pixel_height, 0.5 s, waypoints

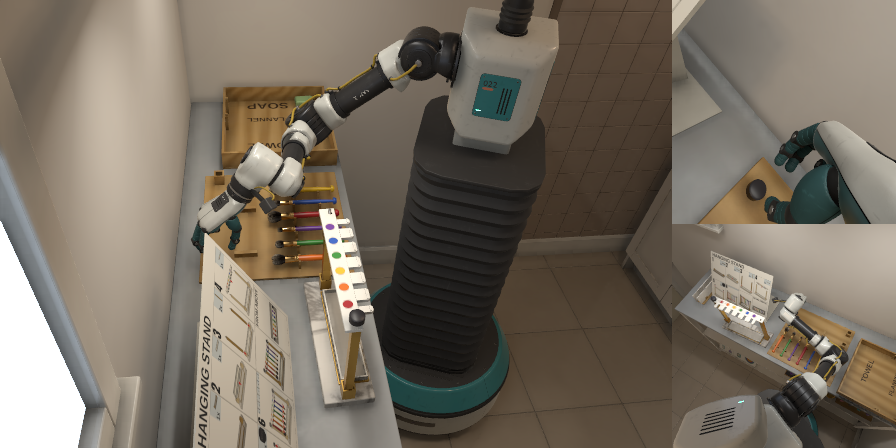R -205 928 910, 0 100 0, -91 0 -41, 35, tips 15 22 124, 24 71 125, 6 72 125, -10 41 65, -21 39 59. Base. Camera 1016, 4 68 73, 100 -6 0

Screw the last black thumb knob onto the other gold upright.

R222266027500499500501t500500500i500500500m500500500r500500499l501500500 B500500500
